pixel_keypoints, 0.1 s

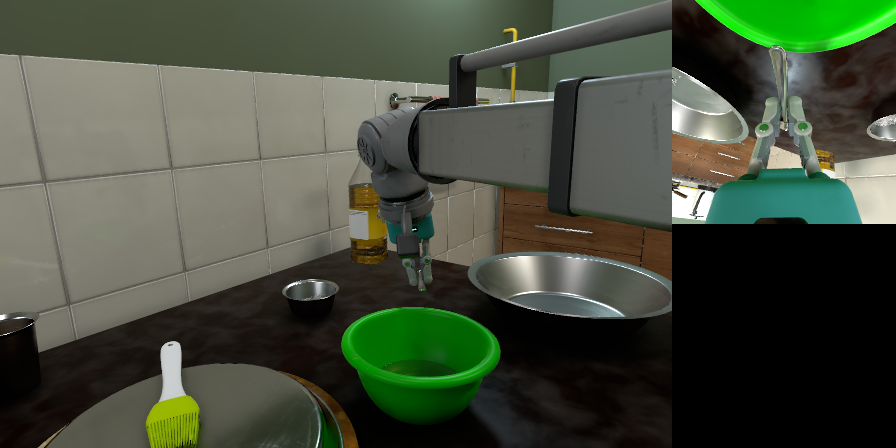R 117 71 593, 24 88 41, -97 18 18, 5. Camera 1076, -5 -97 -22

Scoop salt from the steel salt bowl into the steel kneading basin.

R552458529571571528557576518
